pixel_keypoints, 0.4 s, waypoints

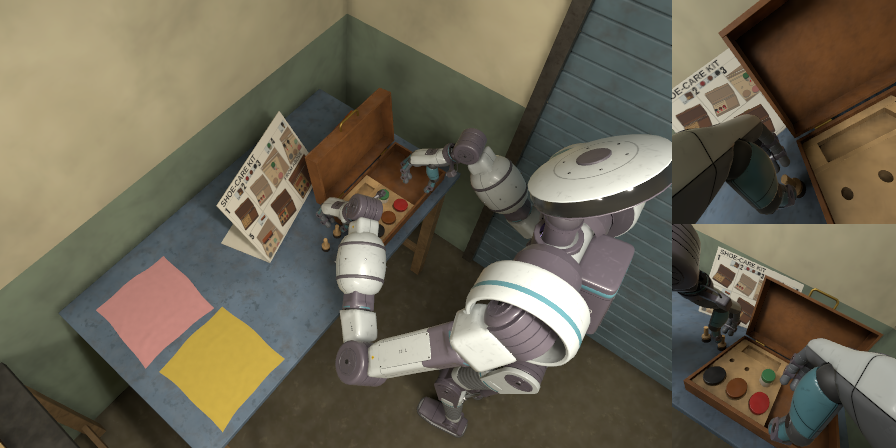R 271 -137 1770, -9 62 78, -82 -49 30, 56, tips 21 20 153, 30 96 155, 6 96 154. L 3 0 1802, 0 52 85, 82 48 -30, 30, tips 21 -33 153, 30 -83 155, 6 -83 155. Base. Camera 1608, 0 -52 -85

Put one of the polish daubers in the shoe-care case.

R587399500588444501571430499t500500500i500500500m500500500 L500473505505505506495496504t500497500i500503500m500503499 B500500500
